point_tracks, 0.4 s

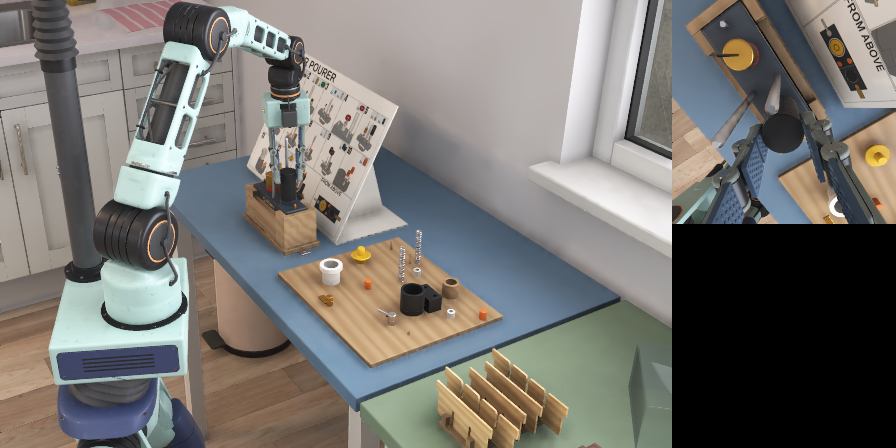R -108 -117 1968, 0 87 49, 98 -11 19, 36. Base. Camera 1001, 1 -88 -48
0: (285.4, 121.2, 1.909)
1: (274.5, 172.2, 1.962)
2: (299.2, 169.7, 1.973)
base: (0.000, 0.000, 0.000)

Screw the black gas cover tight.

0: (285.4, 121.3, 1.908)
1: (270.3, 172.0, 1.962)
2: (302.0, 170.3, 1.972)
